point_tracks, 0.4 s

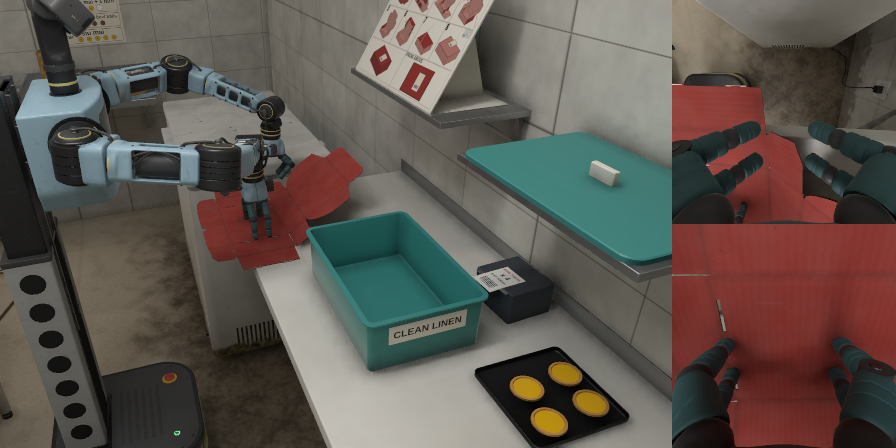R -215 -1 1533, 2 87 49, -33 -45 83, 102, tips 18 -59 131, 19 59 131, -19 59 131, -19 -59 131. L -204 -141 1744, -6 89 46, 94 -11 33, 41, tips 19 29 113, 19 -29 113, -19 -29 113, -19 29 113. Base. Camera 1602, -1 -87 -48
0: (252.3, 182.6, 1.475)
1: (261.3, 232.9, 1.483)
2: (251.6, 212.7, 1.583)
3: (0.018, -0.059, 0.131)
4: (0.019, 0.059, 0.131)
5: (-0.019, 0.059, 0.131)
6: (-0.019, -0.059, 0.131)
10: (269.7, 140.6, 1.689)
11: (279.0, 176.7, 1.754)
12: (259.7, 178.3, 1.734)
13: (0.019, 0.029, 0.113)
14: (0.019, -0.029, 0.113)
15: (-0.019, -0.029, 0.113)
16: (-0.019, 0.029, 0.113)
base: (0.000, 0.000, 0.000)

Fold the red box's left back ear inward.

0: (250.1, 184.2, 1.474)
1: (259.1, 234.7, 1.482)
2: (249.4, 214.3, 1.583)
3: (0.019, -0.059, 0.131)
5: (-0.019, 0.058, 0.130)
10: (268.2, 141.0, 1.687)
11: (277.5, 177.2, 1.752)
12: (258.2, 178.7, 1.732)
14: (0.019, -0.028, 0.113)
15: (-0.019, -0.029, 0.114)
